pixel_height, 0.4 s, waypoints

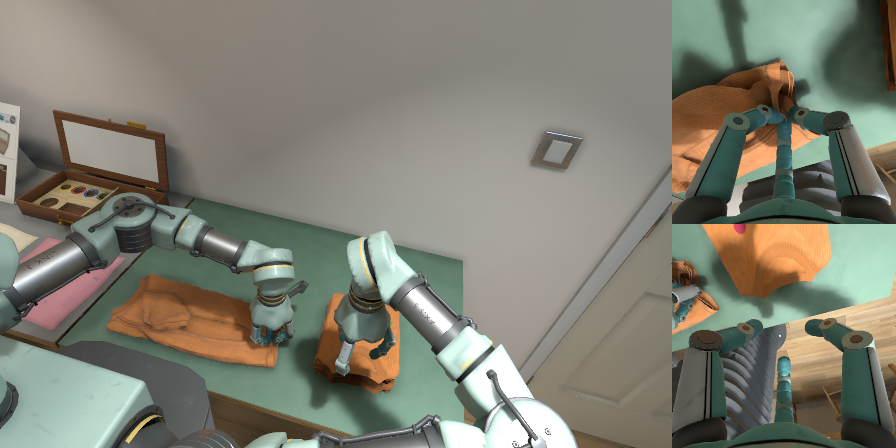R 96 633 403, 0 100 0, 50 0 -87, 55, tips 0 -36 147, 31 18 147, -31 18 147. L -78 790 530, -3 100 1, 97 3 -26, 1, tips 0 12 145, 7 -4 144, -6 -3 143. Base. Camera 819, 6 63 77, 100 -10 0

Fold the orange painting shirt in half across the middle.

R354351186500500500501t500500500i500500500m501500500 L264326063496500489499t500487493i485509489m515509490 B500500500
